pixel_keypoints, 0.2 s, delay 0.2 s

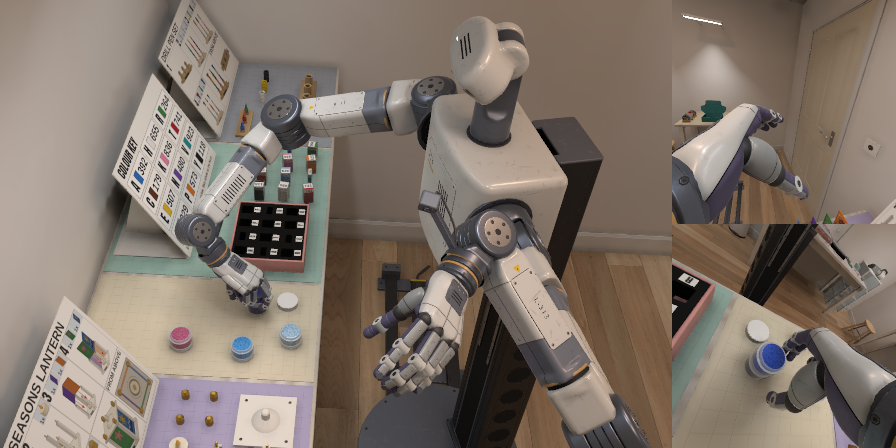R -201 171 1757, -3 74 68, 96 22 -20, 58, tips 15 10 124, 24 83 125, 6 83 125, -10 41 65, -22 39 59. L 54 163 982, -78 62 12, -10 -31 95, 96, tips 15 12 123, 21 -106 124, 4 -106 125, -13 -107 122, -28 -104 102. Base. Camera 2192, 3 -73 -69

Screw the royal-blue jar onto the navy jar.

R409555500398619488425600514t499499500i500499500m500500500r500500500l500499500 L615603500534658500548721500 B500500500
